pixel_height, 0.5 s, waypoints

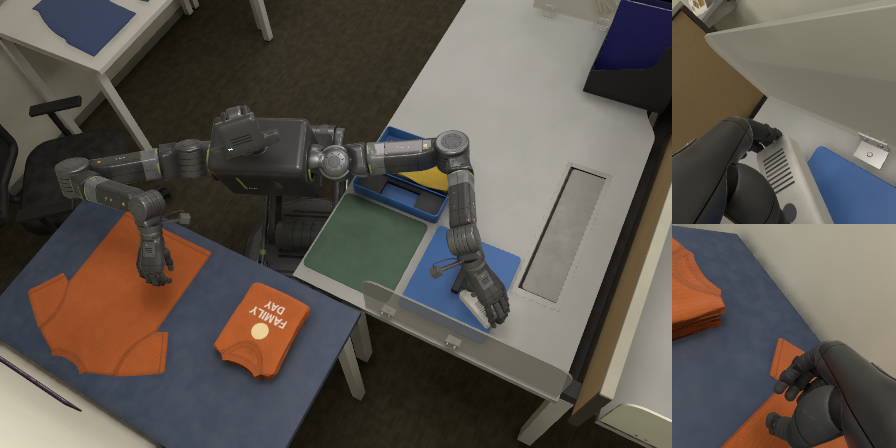R -635 1400 691, 0 100 0, -12 0 -99, 21, tips 15 29 125, 21 64 126, 4 65 125, -13 65 122, -28 67 109. L 219 1454 577, 0 100 0, -55 0 83, 96, tips 15 18 120, 21 -110 122, 4 -108 123, -12 -108 121, -28 -103 103. Base. Camera 1561, -10 86 50, 99 11 0

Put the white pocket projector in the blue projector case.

R168273161500501500501t500499500m500500501r500499500l500500500 L477304107500500501500t498479504i500515504m500505501r500504501l500500500 B500500500
